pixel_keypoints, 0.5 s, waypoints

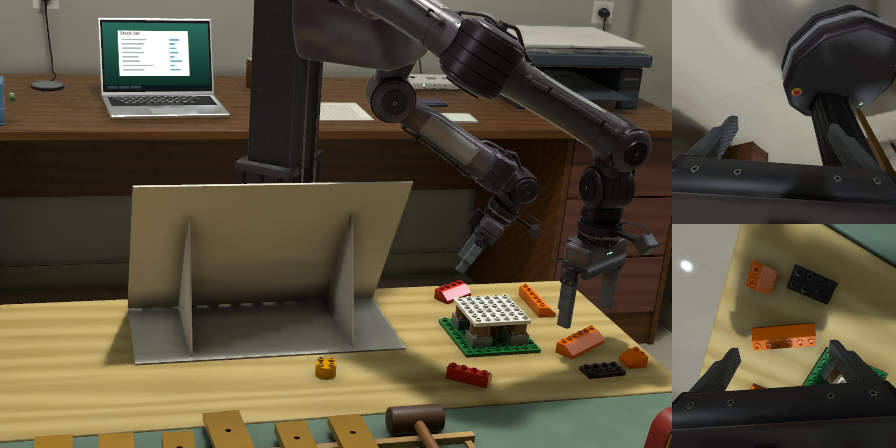R 400 138 1636, -7 94 34, -72 19 -67, 109. L 281 80 2249, -56 78 28, -16 23 -96, 110. Base. Camera 1472, 6 -94 -34

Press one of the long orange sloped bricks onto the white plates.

R756538504766626503722657504 L658489500624565500627542500 B500500500
